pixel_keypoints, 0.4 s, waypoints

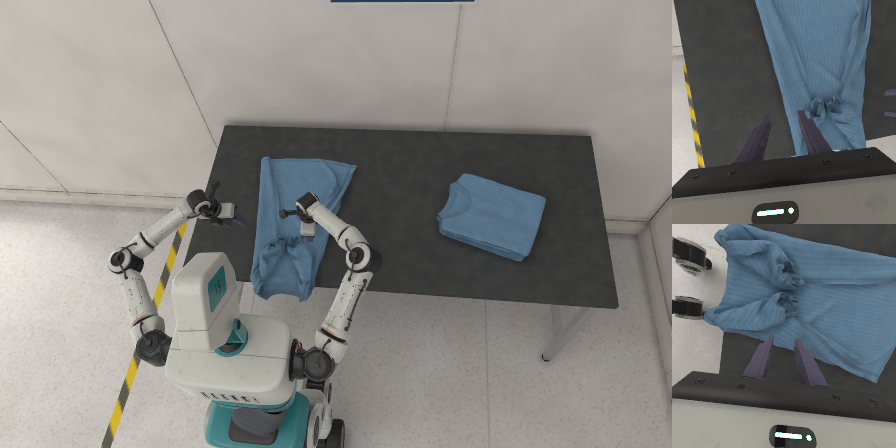R -95 32 1878, -2 37 93, 4 -93 38, 39. L -366 -3 1888, 29 27 92, 96 -3 -29, 51. Base. Camera 2553, -9 -51 -86

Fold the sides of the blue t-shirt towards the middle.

R468498512466528510476505511 L384483500409497500392498500 B500500500
